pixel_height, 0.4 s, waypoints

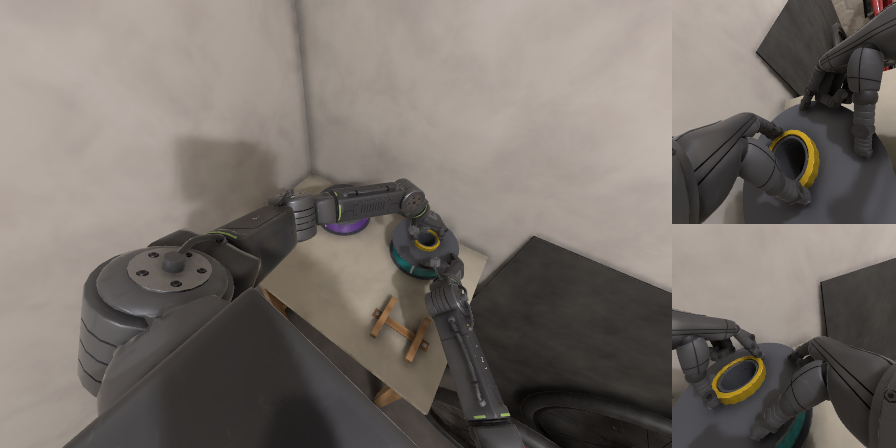R 292 599 377, -21 58 79, 97 0 25, 62, tips 14 -11 103, 13 91 103, 5 37 63, -8 34 56, -18 33 50. L 274 592 444, 0 100 1, -100 1 -9, 73, tips 13 1 105, 20 -86 105, 5 -84 105, -9 -34 54, -18 -33 49. Base. Camera 669, 0 76 65, 100 0 0

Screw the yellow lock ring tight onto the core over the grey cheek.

R436260062499500497498t480501496i498503498r500500500l500500500 L425238075500509500484t502462497i499520503m500519499r500500497l501500498 B500500500
